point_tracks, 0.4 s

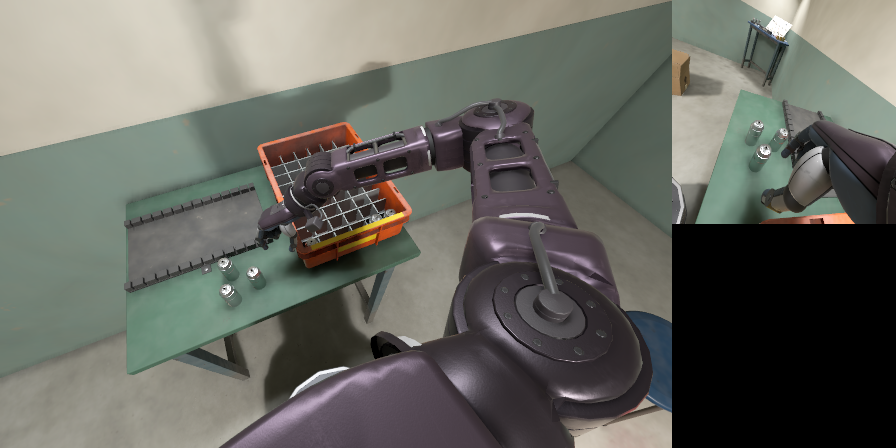R -123 48 588, -2 74 67, -100 -7 4, 28, tips 13 11 105, 13 67 105, 5 36 62, -9 34 56, -18 33 50. Base. Head -33 56. Camera 663, 0 -56 -83
0: (269.7, 201.0, 0.507)
1: (288.4, 246.3, 0.587)
2: (266.1, 244.8, 0.588)
3: (0.013, 0.011, 0.105)
4: (0.013, 0.067, 0.105)
5: (0.005, 0.036, 0.062)
6: (-0.009, 0.034, 0.056)
7: (-0.018, 0.033, 0.050)
base: (0.000, 0.000, 0.000)
head: (-0.579, 0.976)

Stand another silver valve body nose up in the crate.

0: (215.6, 223.5, 0.486)
1: (243.4, 267.0, 0.566)
2: (220.4, 266.1, 0.567)
4: (0.013, 0.066, 0.105)
5: (0.005, 0.036, 0.061)
6: (-0.009, 0.034, 0.055)
7: (-0.017, 0.033, 0.050)
head: (-0.576, 0.976)
